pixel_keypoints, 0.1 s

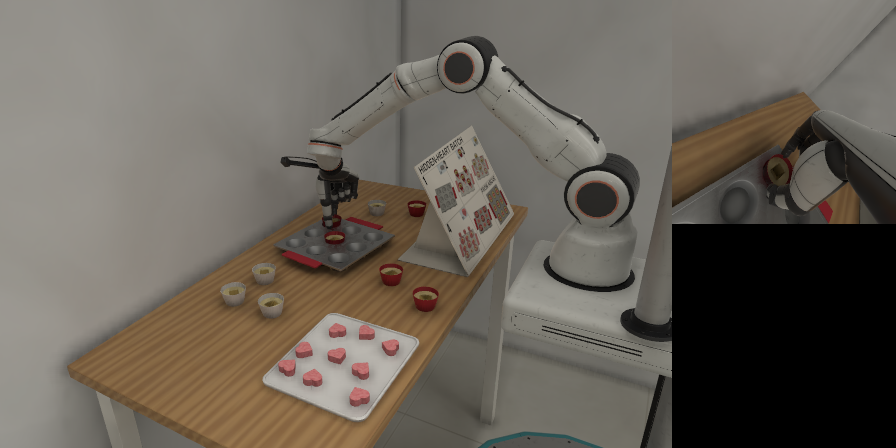R -13 -23 1581, 4 91 42, 18 -42 89, 33, tips 21 28 177, 21 102 178, 9 63 94, -14 59 84, -31 58 76. Base. Camera 1558, -4 -91 -42

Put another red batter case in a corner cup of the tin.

R493429500494490504496483496t500505499i500495499m500500500r500500500l500500500 B500500500
